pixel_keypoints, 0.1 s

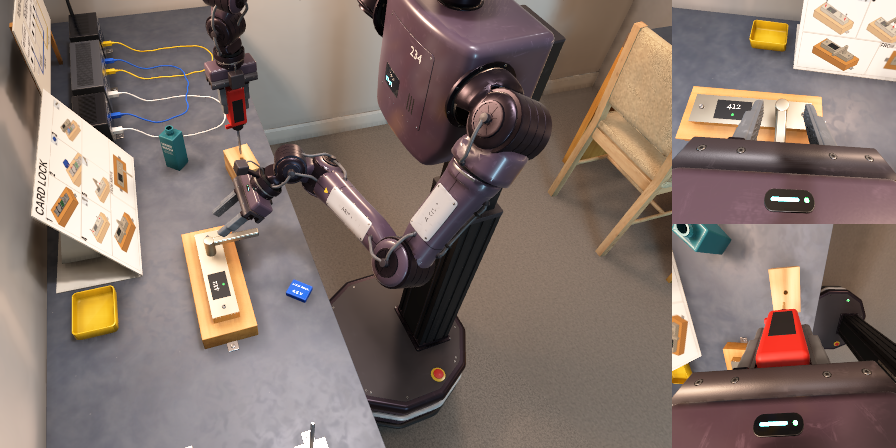R -246 -290 1279, -5 65 76, 89 -32 33, 42. L -253 -6 1160, -76 58 30, -33 -74 59, 50. Base. Camera 1066, 5 -64 -77

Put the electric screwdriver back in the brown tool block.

R395256512390324514410316511 L424447500383478500389513500 B500500500
